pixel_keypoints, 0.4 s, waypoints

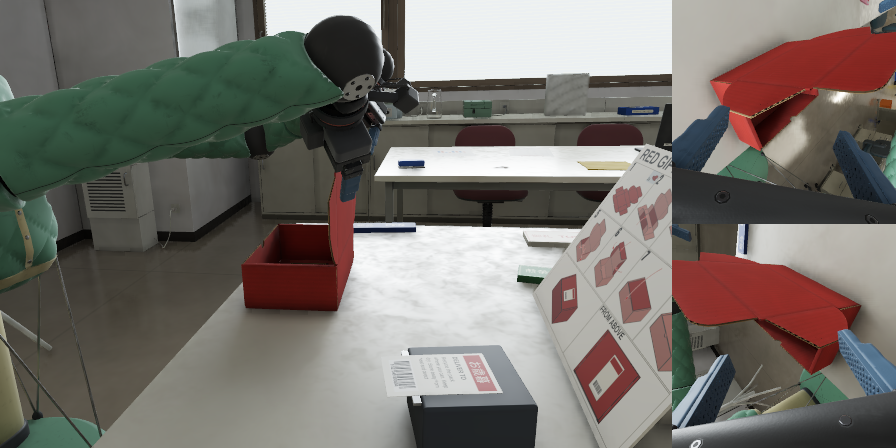R -3 -86 742, -5 43 90, 37 85 -38, 94. L 42 -188 1101, -23 84 -49, -55 -53 -65, 95. Base. Camera 1142, -3 -96 -28

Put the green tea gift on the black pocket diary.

R492332491475364493504461492 L530305501 B507509500
